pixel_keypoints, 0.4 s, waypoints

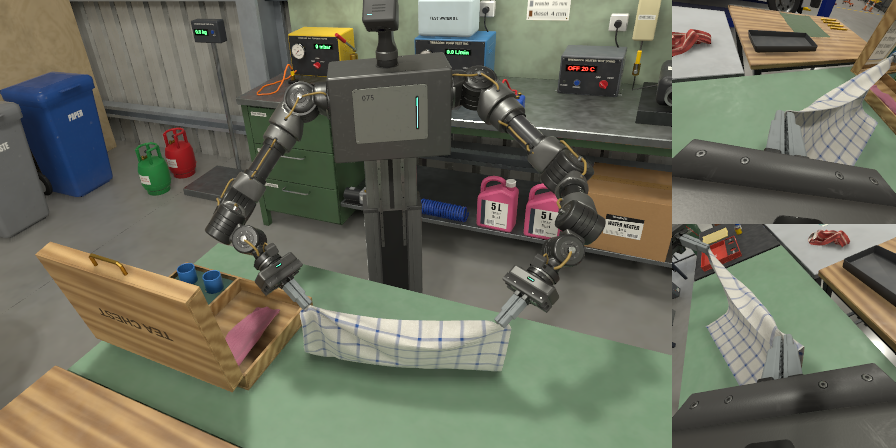R -76 189 1337, 67 71 -21, -66 45 -60, 2. L 368 212 1222, -68 72 -10, -54 -41 74, 2. Base. Camera 1102, -9 -85 -52

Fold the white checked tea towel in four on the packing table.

R439606489469666499465671503 L687629503658696499665701504 B500500500
